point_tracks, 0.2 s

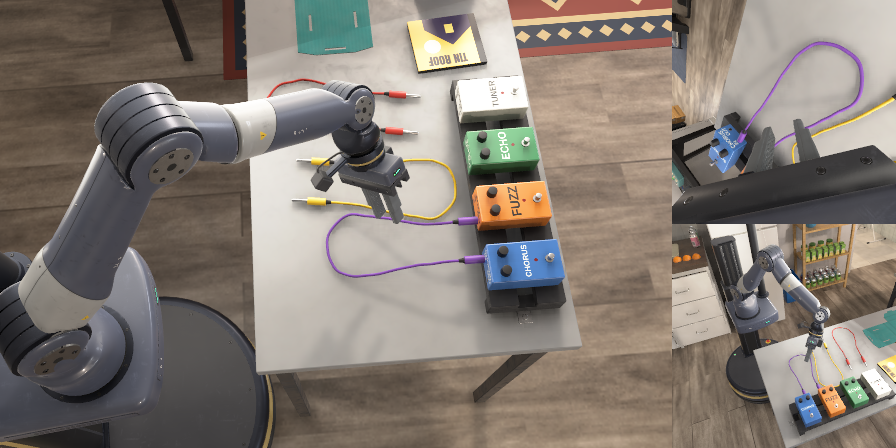R 88 -20 1152, 33 70 64, -73 -24 64, 28. Base. Camera 1162, -2 -38 -92
0: (365.6, 157.8, 1.076)
1: (398.1, 214.7, 1.137)
2: (375.9, 208.1, 1.168)
base: (0.000, 0.000, 0.000)

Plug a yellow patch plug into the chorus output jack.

0: (366.4, 153.3, 1.077)
1: (385.6, 213.3, 1.147)
2: (367.0, 200.1, 1.177)
